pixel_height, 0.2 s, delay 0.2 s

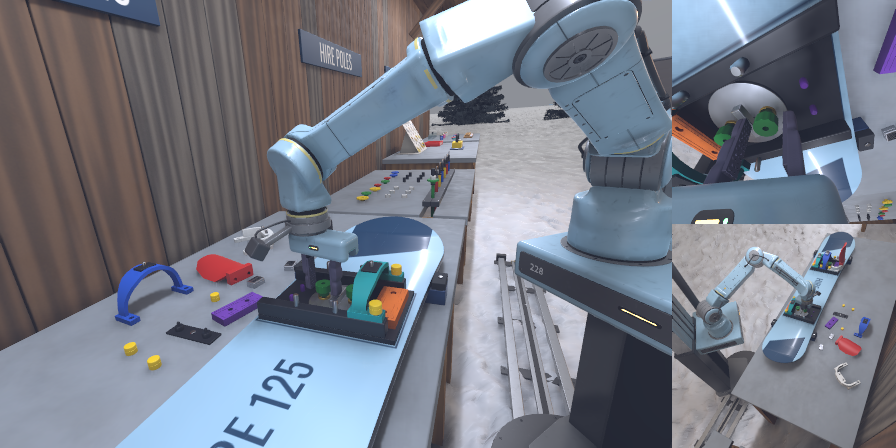R -54 247 491, 0 100 0, -82 0 57, 39. Base. Camera 325, -2 30 95, 100 7 0

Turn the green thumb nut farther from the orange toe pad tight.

R310284079500396500500 B500500500
